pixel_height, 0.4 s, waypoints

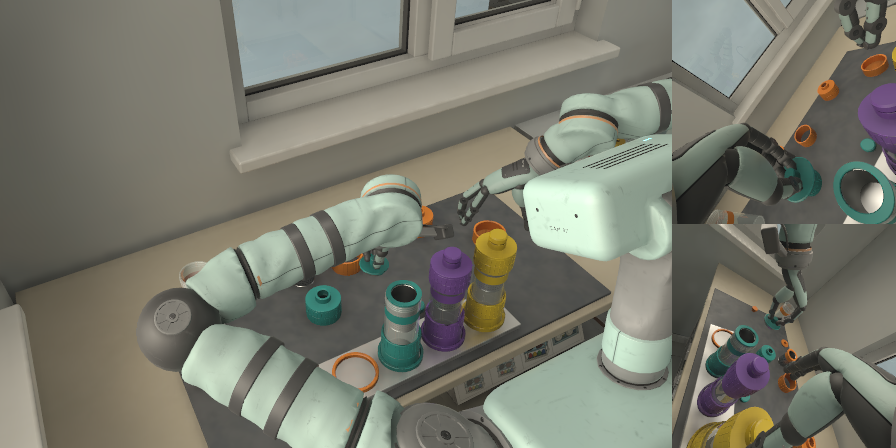R 233 616 720, 0 100 0, -98 0 21, 81, tips 13 -10 103, 18 88 105, 3 89 105. L 43 653 681, -1 100 1, 23 1 -97, 7, tips 13 -30 104, 18 -51 105, 4 -48 105. Base. Camera 886, -2 65 76, 100 3 0

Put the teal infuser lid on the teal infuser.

R495221270500500500499t500500500i500501500m500500500 L404274216499516499493t501491497i500506498m500504498 B500500500
